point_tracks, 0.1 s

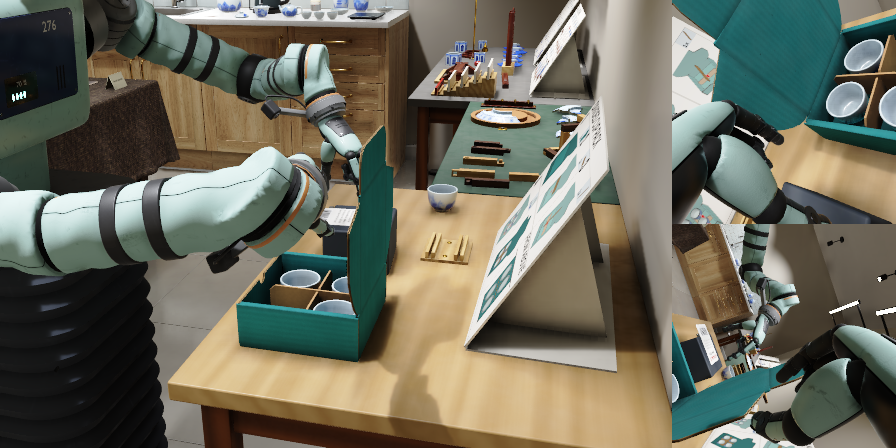R -14 -14 802, 40 45 80, -17 -82 55, 19, tips 13 17 104, 13 62 105, 5 37 63. L 12 -50 1138, 0 93 37, -68 -27 68, 49, tips 12 3 104, 12 -81 105, 5 -36 62. Base. Camera 521, -1 -93 -37
0: (270.7, 153.1, 0.707)
1: (325.5, 225.3, 0.791)
2: (319.6, 196.2, 0.813)
3: (0.013, 0.017, 0.104)
4: (0.013, 0.062, 0.105)
5: (0.005, 0.037, 0.063)
10: (342.7, 114.9, 1.094)
11: (327.6, 185.7, 1.161)
12: (358.4, 196.2, 1.114)
13: (0.012, 0.003, 0.104)
14: (0.012, -0.081, 0.105)
15: (0.005, -0.036, 0.062)
base: (0.000, 0.000, 0.000)

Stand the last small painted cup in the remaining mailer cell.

0: (280.5, 163.5, 0.713)
1: (334.6, 228.3, 0.802)
2: (325.1, 199.7, 0.822)
5: (0.005, 0.036, 0.062)
10: (361.5, 105.5, 1.133)
11: (344.7, 174.7, 1.199)
12: (377.1, 183.9, 1.156)
13: (0.012, 0.002, 0.104)
15: (0.005, -0.036, 0.061)
